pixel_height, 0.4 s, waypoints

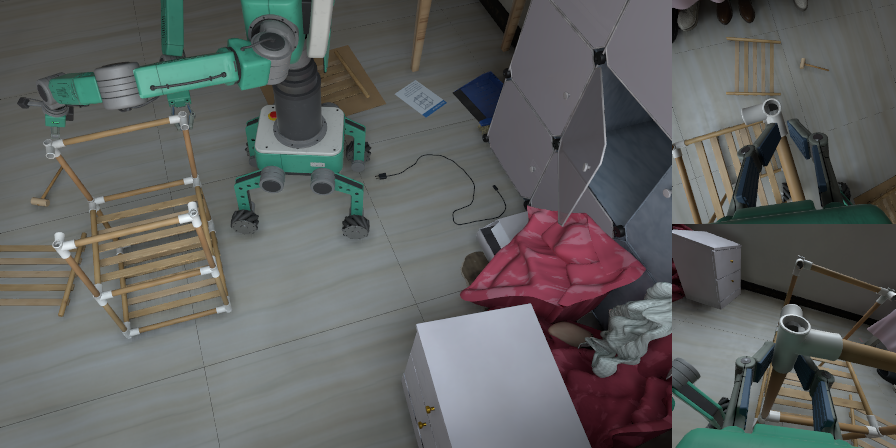R -485 1340 1267, 24 34 -91, -96 -7 -28, 23. L -842 1262 1166, -41 91 10, -20 -20 96, 12. Base. Camera 1449, 0 83 55, 100 0 0

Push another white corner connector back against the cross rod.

R183125111500500501477 L034141164508504511500 B500500500
